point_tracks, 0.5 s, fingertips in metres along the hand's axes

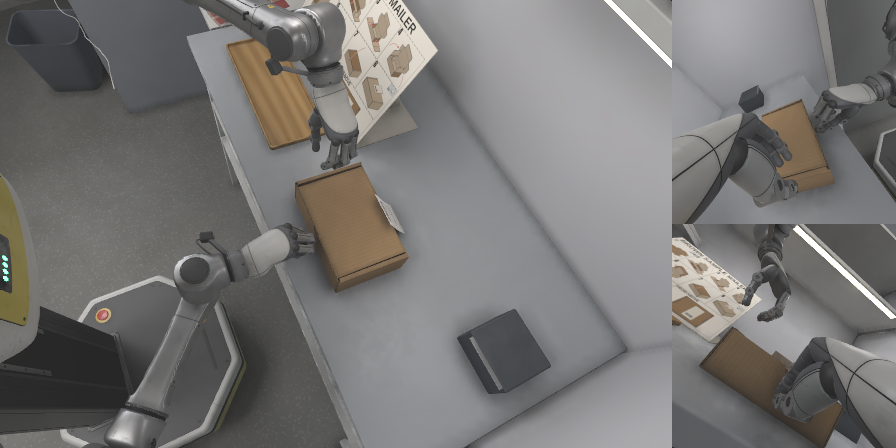R -59 36 842, 61 4 79, 69 -53 -50, 0, tips 17 42 134, 19 54 135, 7 47 73, -11 44 65. L -28 -141 814, -23 45 86, -58 -78 25, 27, tips 15 -29 134, 25 -72 136, 6 -72 135, -11 -73 131. Base. Camera 1622, 10 -41 -90
0: (264.2, 239.9, 0.747)
1: (304.0, 242.7, 0.847)
2: (310.2, 237.9, 0.837)
3 thumb: (0.017, 0.042, 0.134)
4 index: (0.019, 0.054, 0.135)
5 middle: (0.007, 0.047, 0.073)
6 ring: (-0.011, 0.044, 0.065)
10: (335.0, 112.4, 0.711)
11: (314.6, 144.9, 0.820)
12: (327.9, 161.9, 0.808)
13 thumb: (0.015, -0.029, 0.134)
14 index: (0.025, -0.072, 0.136)
15 middle: (0.006, -0.072, 0.135)
16 ring: (-0.011, -0.073, 0.131)
base: (0.000, 0.000, 0.000)

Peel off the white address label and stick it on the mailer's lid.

0: (276.0, 215.2, 0.663)
1: (313.8, 224.8, 0.768)
2: (321.5, 219.3, 0.760)
3 thumb: (0.017, 0.046, 0.133)
4 index: (0.019, 0.051, 0.135)
5 middle: (0.007, 0.047, 0.074)
6 ring: (-0.011, 0.044, 0.066)
10: (334.8, 112.3, 0.710)
11: (314.4, 144.8, 0.820)
12: (327.7, 161.9, 0.808)
